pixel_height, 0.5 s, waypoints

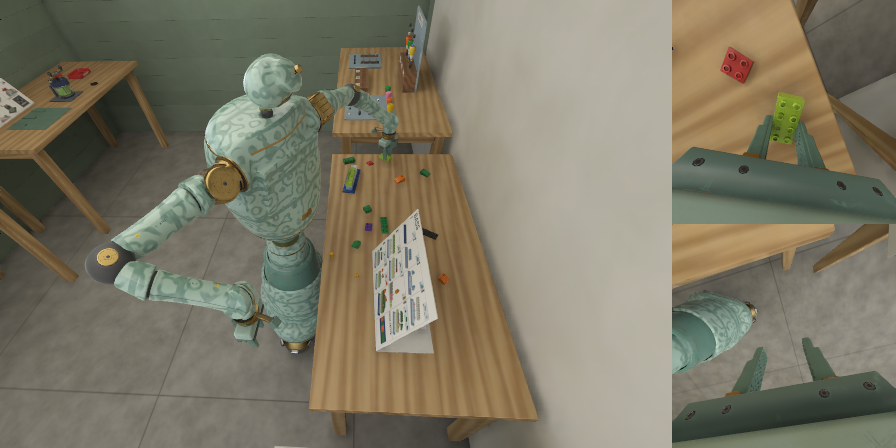R -262 909 381, 0 100 -1, -9 -1 -100, 50. L 248 1050 1432, 1 100 -1, 69 0 73, 31. Base. Camera 1087, -2 74 67, 100 3 0

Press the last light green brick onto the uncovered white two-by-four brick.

R257333178 L400142144500538520469 B500500500
